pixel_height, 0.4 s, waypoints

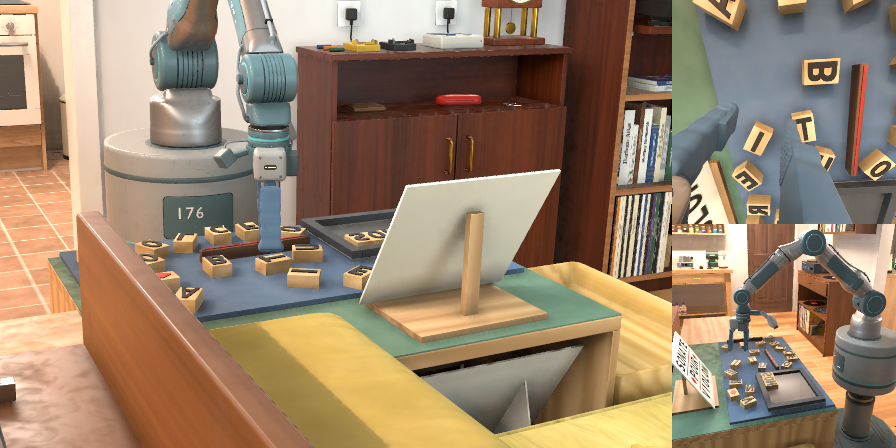R -97 433 1434, 0 100 1, -11 -1 99, 56. Base. Camera 515, 1 28 96, 100 -2 0

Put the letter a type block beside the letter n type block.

R192266063499521500500 B500500500
